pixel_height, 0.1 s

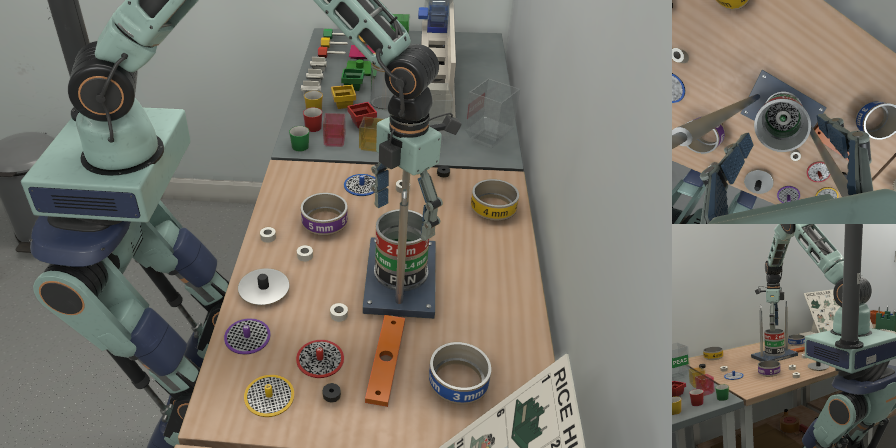R 104 774 962, 0 100 0, 62 0 -78, 109. Base. Camera 934, -1 64 77, 100 2 0

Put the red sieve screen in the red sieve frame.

R408204186500503500500 B500500500
